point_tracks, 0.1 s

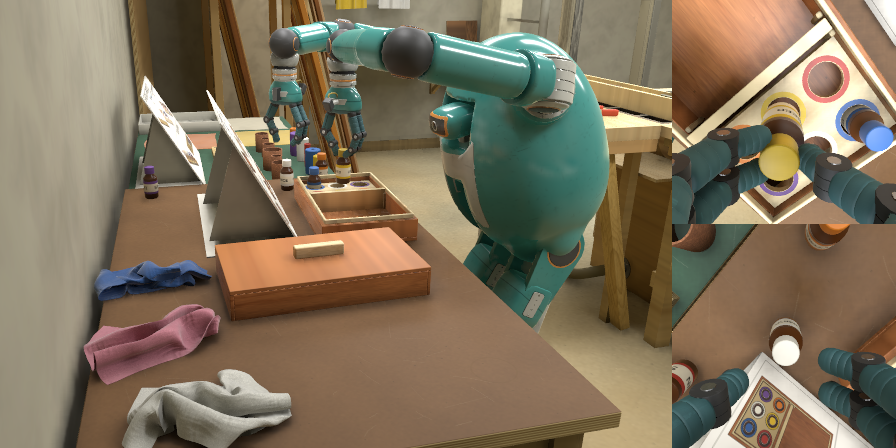R -128 -221 1661, 0 94 35, 87 18 -47, 42, tips 0 -30 146, 12 29 146, -12 29 147. L 15 -172 1509, 0 94 34, -87 -17 47, 14, tips 0 15 146, 12 -16 146, -12 -16 146. Base. Camera 502, 0 -94 -34
0: (284.1, 89.7, 1.619)
1: (275.2, 135.5, 1.676)
2: (295.4, 138.3, 1.647)
3: (0.000, -0.030, 0.146)
4: (0.012, 0.029, 0.146)
5: (-0.012, 0.029, 0.147)
10: (341.8, 97.2, 1.469)
11: (335.2, 148.2, 1.517)
12: (347.8, 149.9, 1.501)
13: (0.000, 0.015, 0.146)
14: (0.012, -0.016, 0.146)
15: (-0.012, -0.016, 0.146)
base: (0.000, 0.000, 0.000)

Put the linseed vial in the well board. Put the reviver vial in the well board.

0: (284.2, 93.3, 1.622)
1: (275.2, 138.9, 1.679)
2: (295.3, 141.8, 1.650)
3: (0.000, -0.031, 0.146)
5: (-0.012, 0.030, 0.147)
10: (341.9, 103.0, 1.473)
11: (337.7, 154.0, 1.518)
12: (345.2, 155.1, 1.509)
13: (0.000, 0.000, 0.138)
14: (0.012, -0.004, 0.142)
15: (-0.012, -0.002, 0.141)
